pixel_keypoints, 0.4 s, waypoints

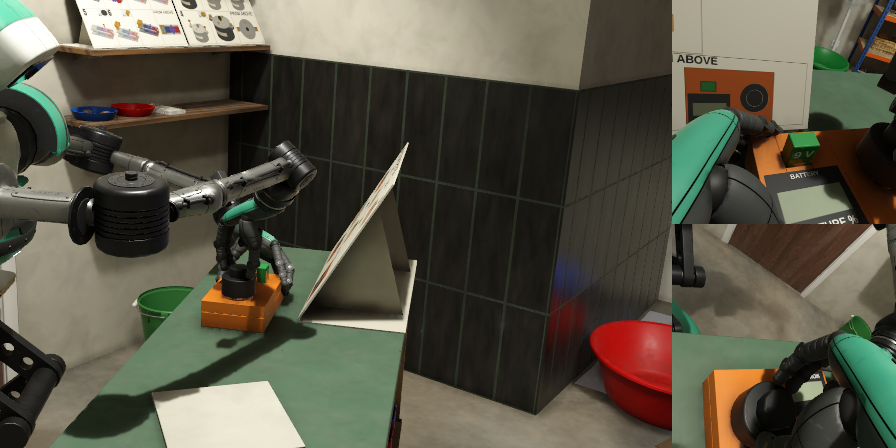R -167 73 1443, -6 96 27, -72 -23 65, 44, tips 15 17 125, 23 76 126, 6 76 126, -10 41 66, -21 39 59. L -153 106 1559, -13 82 -56, -99 -7 11, 96, tips 16 15 121, 21 -107 124, 4 -105 126, -12 -105 123, -28 -98 106. Base. Camera 572, 6 -96 -27

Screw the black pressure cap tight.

R405461501420563516386561485t500499500i500500500r500500500l500500500 L427506499387580499445590500t497484503i497522505m501514501r501509502l500498499 B500500500
